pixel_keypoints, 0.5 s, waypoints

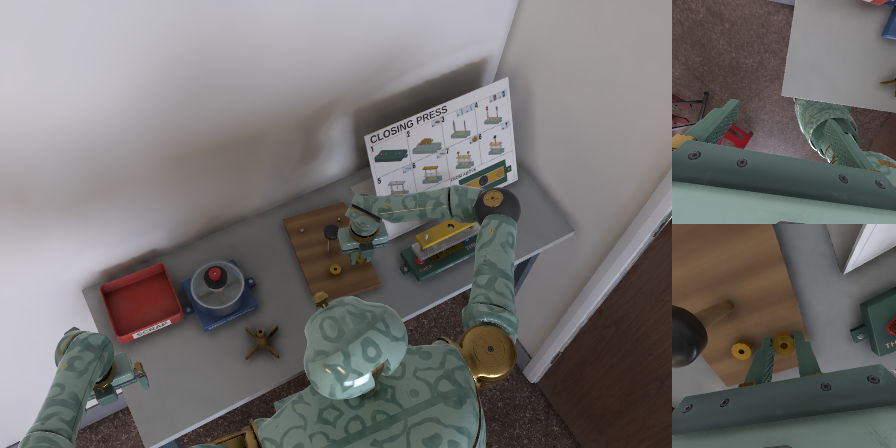R 59 83 1731, -3 52 85, 97 -18 15, 26. L -425 328 1346, -4 53 85, 91 -34 25, 110. Base. Camera 1559, 3 -53 -85

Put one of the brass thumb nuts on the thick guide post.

R570464449560508453568506451 L263721500 B500500500
